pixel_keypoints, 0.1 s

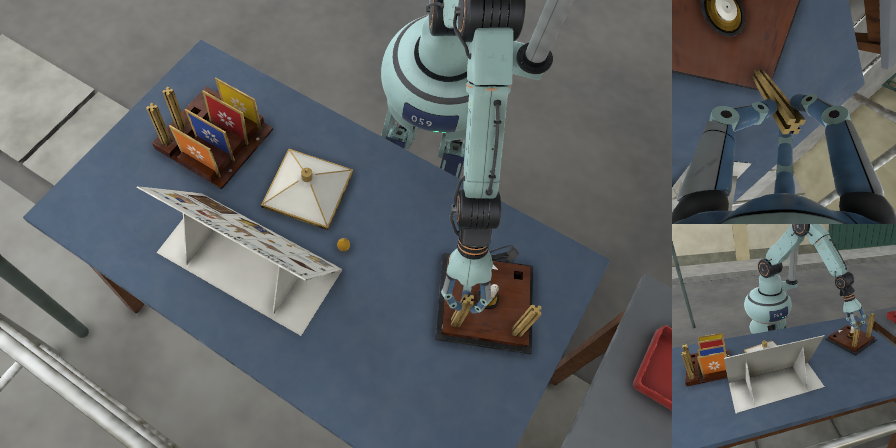R 273 165 1308, 4 77 64, -27 62 -73, 19, tips 0 -18 146, 19 6 149, -12 9 147. Base. Camera 1404, 0 -45 -89

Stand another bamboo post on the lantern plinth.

R633554502627609498626622506t500504498i487497495m514494493 B500500500
